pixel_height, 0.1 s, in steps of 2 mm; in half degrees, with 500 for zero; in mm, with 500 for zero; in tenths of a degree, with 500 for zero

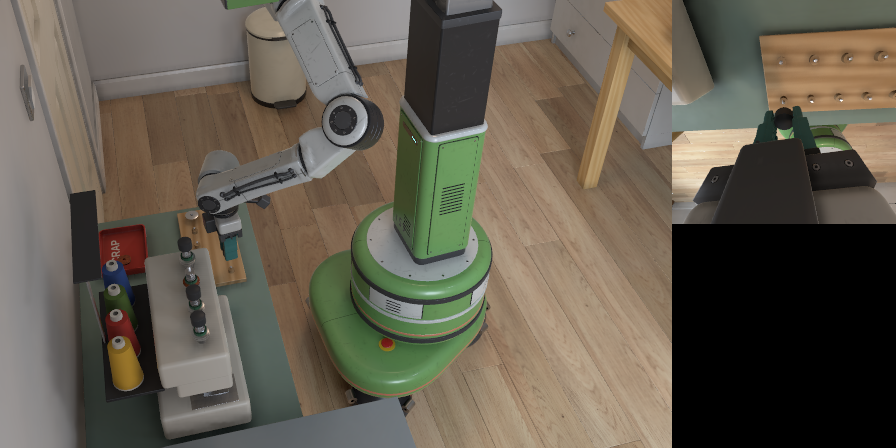R -237 1325 1319, 0 100 0, -38 0 93, 26. Base. Camera 2128, 0 69 73, 100 0 0

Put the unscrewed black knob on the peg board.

R229256389500512500474 B500500500
